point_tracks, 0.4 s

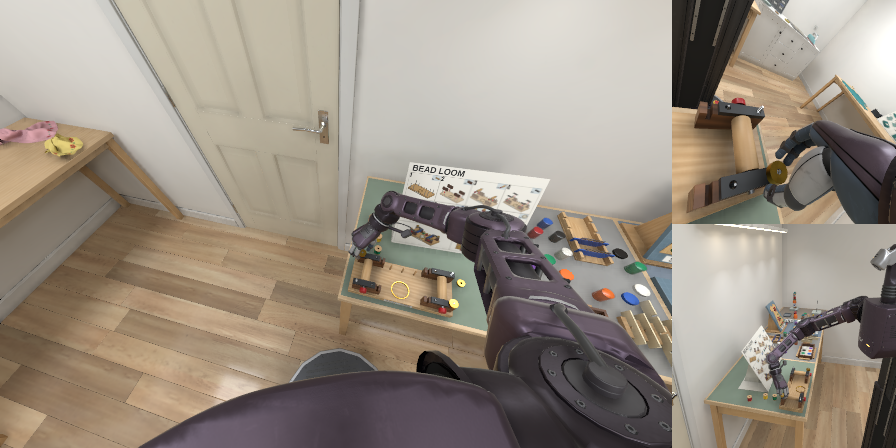R 89 92 740, 1 57 82, -87 40 -27, 31, tips 13 17 105, 20 61 105, 6 61 105, -8 34 55, -18 33 50. Base. Head -8 55. Camera 747, 0 -57 -82
0: (365.6, 231.3, 0.641)
1: (368.2, 247.6, 0.747)
2: (355.3, 254.4, 0.733)
3: (0.013, 0.017, 0.105)
4: (0.020, 0.061, 0.105)
5: (0.006, 0.061, 0.105)
6: (-0.008, 0.034, 0.055)
7: (-0.018, 0.033, 0.050)
base: (0.000, 0.000, 0.000)
head: (-0.141, 0.959)

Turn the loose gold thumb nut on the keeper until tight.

0: (365.7, 231.3, 0.641)
1: (366.9, 248.4, 0.745)
2: (356.8, 253.7, 0.734)
3: (0.013, 0.022, 0.105)
4: (0.020, 0.055, 0.105)
5: (0.005, 0.057, 0.105)
6: (-0.008, 0.034, 0.056)
7: (-0.017, 0.033, 0.049)
head: (-0.143, 0.958)
